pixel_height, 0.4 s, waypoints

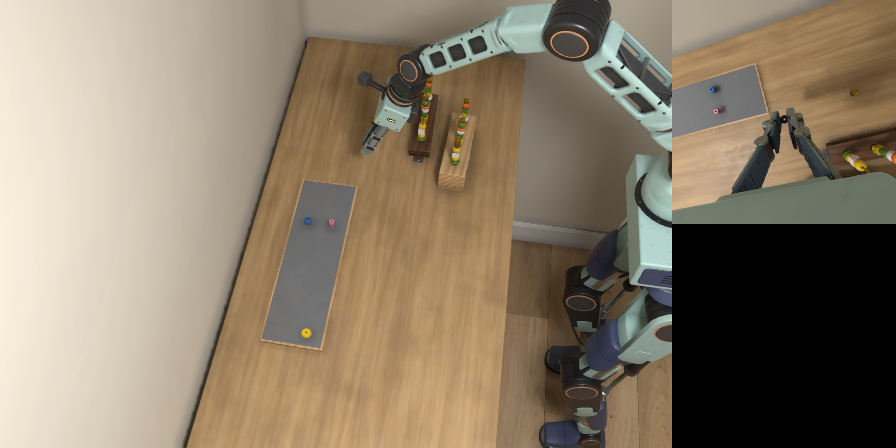R 29 1356 1141, -35 93 7, 20 0 98, 13. Base. Camera 1468, -3 83 56, 100 3 0

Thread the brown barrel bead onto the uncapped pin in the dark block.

R405117136499501499498 B500500500
